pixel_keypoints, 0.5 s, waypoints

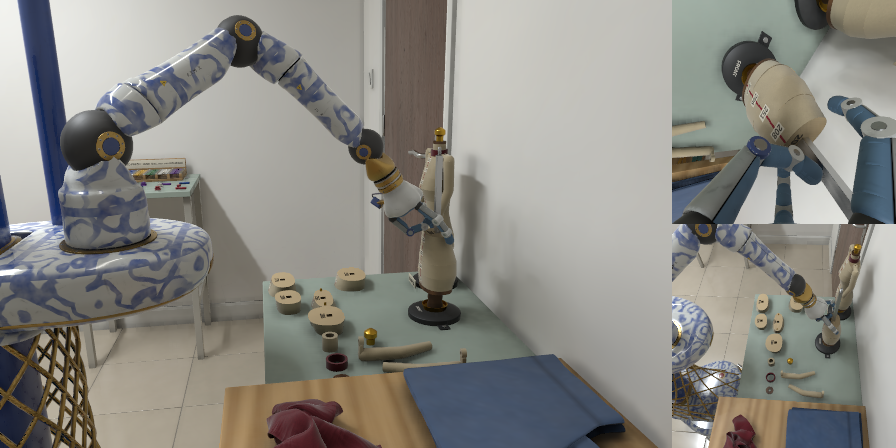R 204 34 1208, 56 78 27, 82 -58 -5, 86, tips 0 28 101, 54 31 147, -55 31 147. Base. Camera 533, -2 -97 -26

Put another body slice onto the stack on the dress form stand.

R537447492548530493585492493t500500502i499500500m500500500 B500500500
